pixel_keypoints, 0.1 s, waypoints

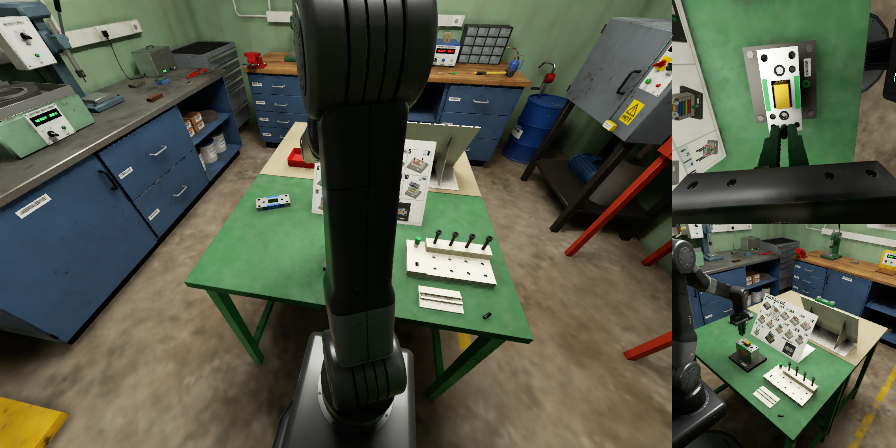R 19 -22 738, 0 71 70, -18 69 -70, 9. Base. Camera 1538, 0 -71 -70

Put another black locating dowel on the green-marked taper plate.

R505451535505496527505503536 B500500500
